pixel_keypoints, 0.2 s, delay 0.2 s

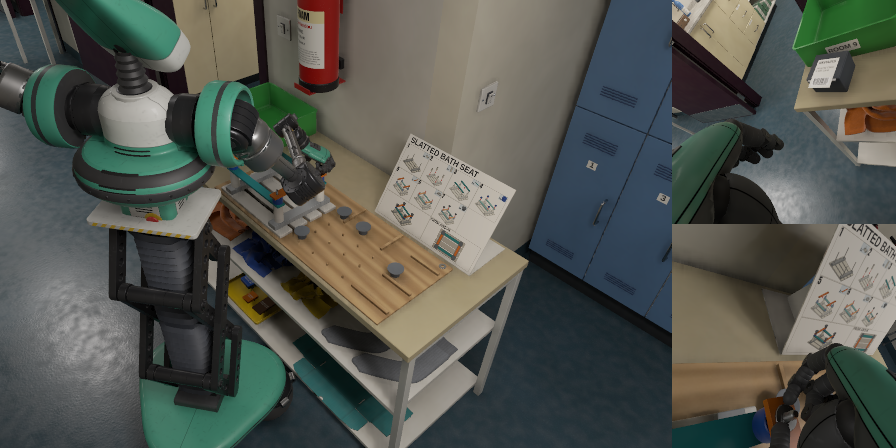R -55 -171 1858, 0 78 63, 100 -2 3, 8, tips 17 30 107, 18 63 108, 7 44 66, -10 42 59, -21 40 54. L -768 -309 1719, -1 77 64, -17 63 -76, 96, tips 15 12 123, 21 -106 124, 4 -106 125, -13 -107 122, -28 -104 102. Base. Camera 1220, 2 -76 -65

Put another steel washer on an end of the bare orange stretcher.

R482379500478424500489424500t500498500i500502500m500500500r500500500l500500500 L247301500 B500500500
